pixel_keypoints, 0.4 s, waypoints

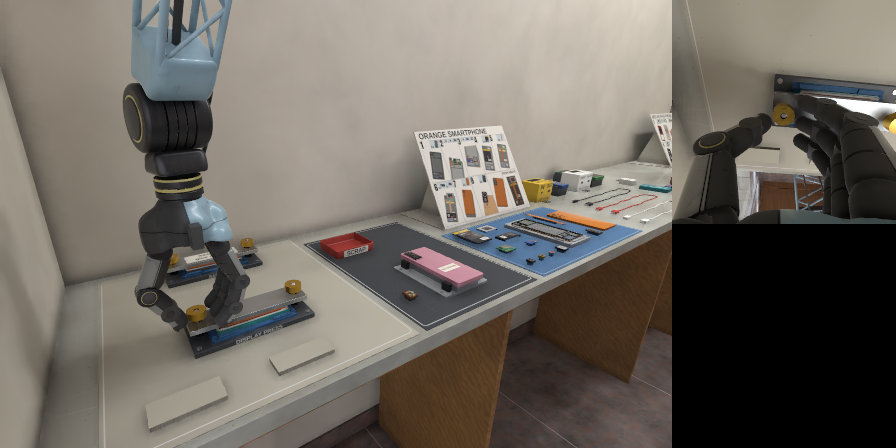R -207 129 539, 1 94 33, 82 -19 53, 31, tips 0 -29 176, 30 26 178, 0 26 178, -30 26 178. Base. Camera 358, -1 -94 -33

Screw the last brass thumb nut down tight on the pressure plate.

R356511518360633501373609531t500500500i500500500m500500500r500500500 B500500500
